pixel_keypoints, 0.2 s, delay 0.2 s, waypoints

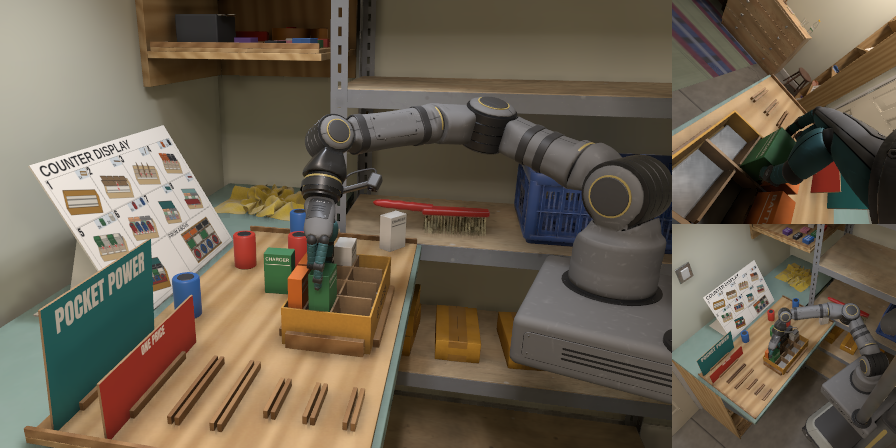R -21 77 852, -1 95 31, -21 30 -93, 31, tips 13 9 104, 13 67 105, 6 38 53. Base. Camera 461, 1 -95 -32

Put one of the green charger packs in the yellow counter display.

R485482508488587500482601516t501512499i501488498m500500500 B500500500
